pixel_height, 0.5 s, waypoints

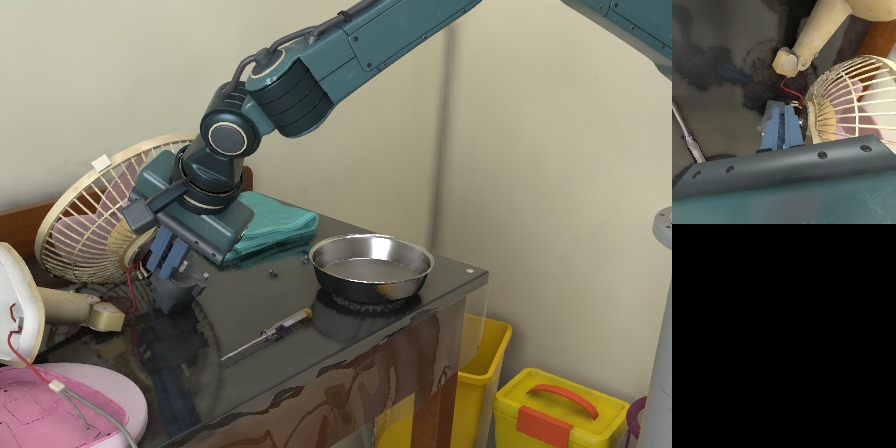R -168 354 809, -40 82 41, -84 -51 20, 5. Camera 426, 1 35 94, 100 -4 0

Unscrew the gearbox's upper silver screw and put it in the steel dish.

R160258075467568535502
